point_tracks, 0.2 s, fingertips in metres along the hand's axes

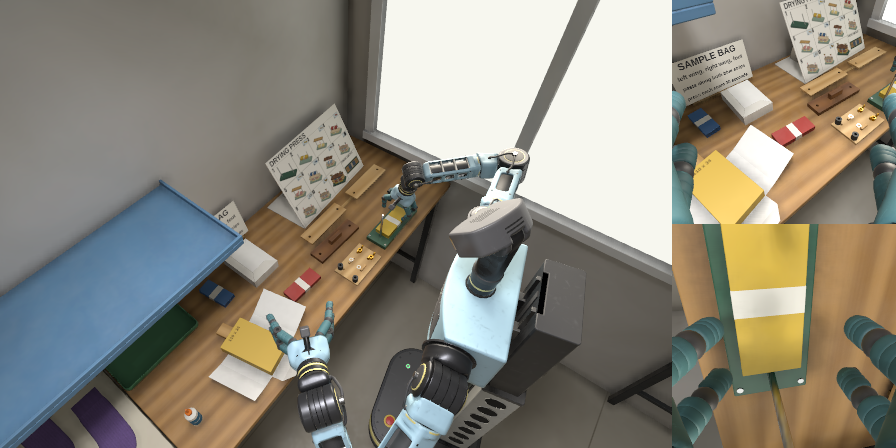R 225 -58 1499, -11 45 88, -78 -59 20, 70, tips 19 -43 130, 19 43 131, -19 43 131, -19 -43 131. L -76 209 892, -22 -52 83, 97 -18 14, 112, tips 19 66 131, 19 -66 131, -19 -66 131, -19 66 131. Base. Camera 1231, -1 -62 -78
0: (404.2, 190.5, 1.393)
1: (405.6, 214.6, 1.490)
2: (386.0, 200.5, 1.508)
3 thumb: (0.019, -0.043, 0.130)
4 index: (0.019, 0.043, 0.131)
5 middle: (-0.019, 0.043, 0.131)
6 ring: (-0.019, -0.043, 0.131)
10: (309.6, 361.1, 0.793)
11: (329.6, 311.4, 0.902)
12: (270.9, 324.1, 0.883)
13 thumb: (0.019, 0.066, 0.131)
14 index: (0.019, -0.066, 0.131)
15 middle: (-0.019, -0.066, 0.131)
16 ring: (-0.019, 0.066, 0.131)
base: (0.000, 0.000, 0.000)

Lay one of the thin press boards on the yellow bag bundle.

0: (407.1, 189.5, 1.373)
1: (405.8, 211.7, 1.477)
2: (386.7, 196.4, 1.487)
3 thumb: (0.019, -0.043, 0.131)
10: (309.7, 361.2, 0.793)
11: (329.7, 311.4, 0.902)
12: (271.0, 324.2, 0.883)
